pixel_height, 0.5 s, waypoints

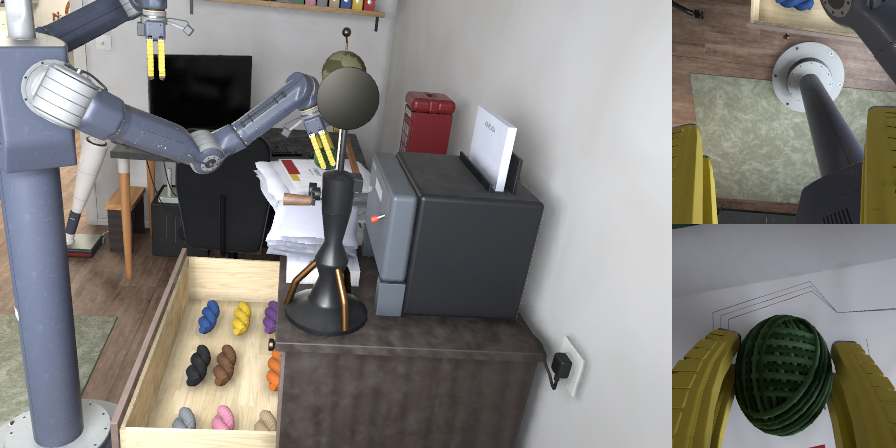R 29 533 1757, 42 91 0, -1 1 -100, 68. L -494 315 1735, 0 100 0, 29 0 -96, 110. Camera 1133, 4 39 92, 100 -9 0

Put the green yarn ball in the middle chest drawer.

R326149635500500500497 L155074818
